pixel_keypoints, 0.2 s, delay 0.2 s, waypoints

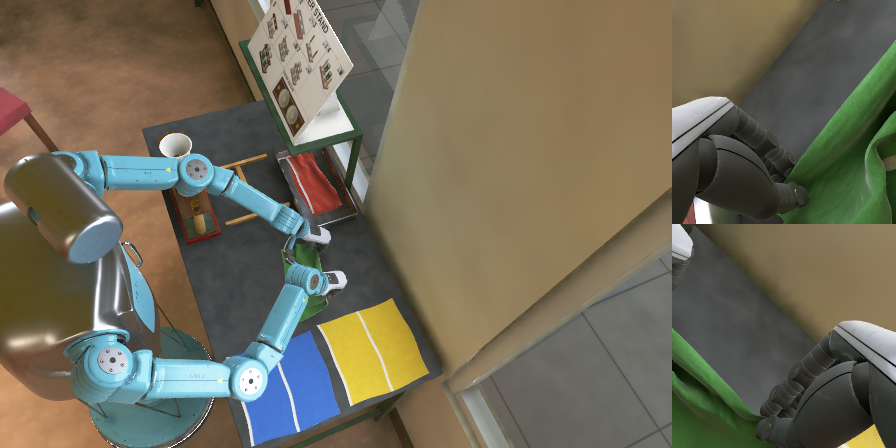R -20 196 1520, -14 51 85, 91 -27 31, 0, tips 14 28 123, 20 41 122, 4 41 122. L -61 83 1666, -10 49 86, -98 11 -18, 1, tips 15 -37 125, 21 -53 126, 4 -54 126. Base. Camera 1500, 10 -50 -86

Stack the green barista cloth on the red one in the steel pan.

R498573500489601500495598500t503525491i498487493m500497498 L482511500478538501481538500t501484495i499511496m500507497 B500500500
